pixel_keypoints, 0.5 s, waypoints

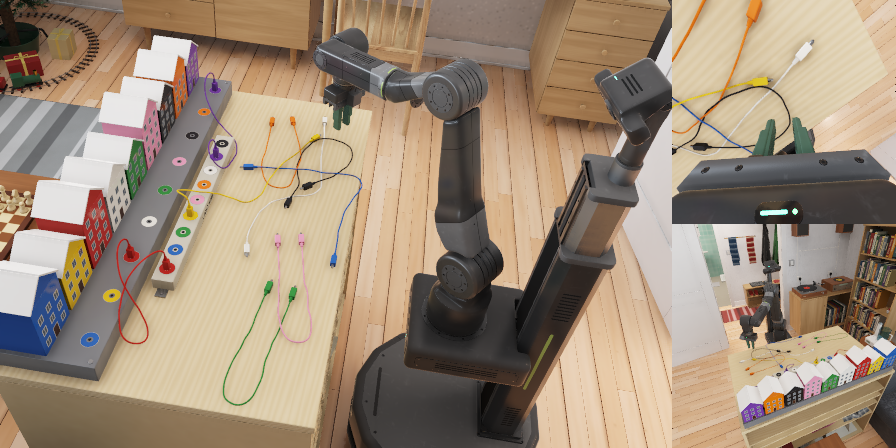R 15 -268 1733, -7 71 70, 69 -47 55, 24. Base. Camera 1962, 7 -71 -70

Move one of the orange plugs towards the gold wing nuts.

R459262536450320539466320530 B500500500
